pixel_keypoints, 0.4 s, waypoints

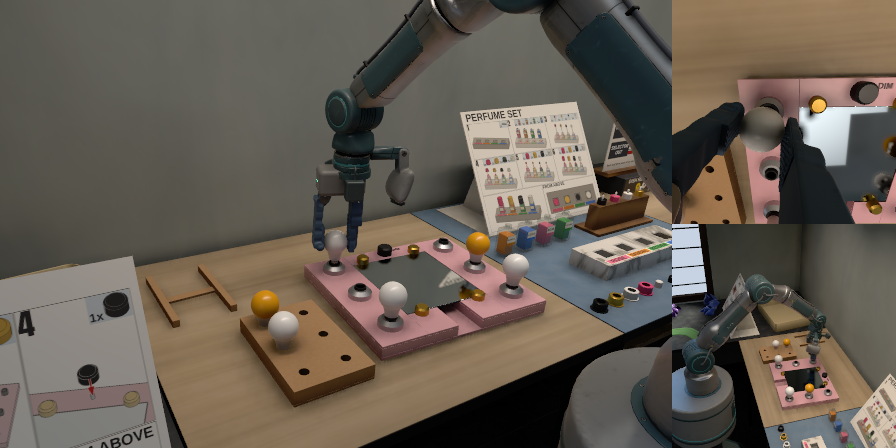R 21 36 1011, -4 92 39, 99 -3 17, 44. Base. Camera 514, 4 -92 -39

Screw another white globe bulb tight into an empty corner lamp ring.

R513437498495528501524529495 B500500500
